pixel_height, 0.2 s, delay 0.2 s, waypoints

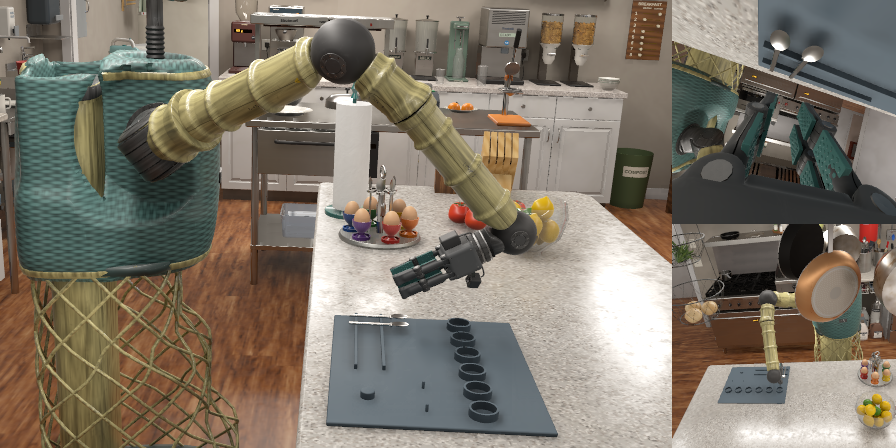R 156 555 1540, -89 44 -5, 6 1 -100, 28. Base. Camera 665, 1 28 96, 100 -4 0

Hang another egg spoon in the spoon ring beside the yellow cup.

R404288097499508505500 B500500500
